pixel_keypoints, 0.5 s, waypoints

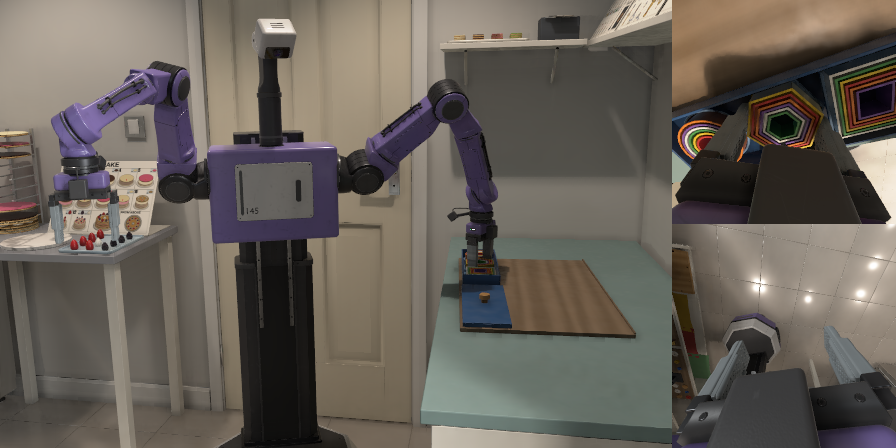R -486 21 1334, 2 98 20, -99 5 -14, 94. L 424 112 2006, 2 98 21, -64 17 -75, 79. Camera 1344, -2 -98 -20

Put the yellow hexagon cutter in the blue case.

R247424500 L643497500633562497651550503
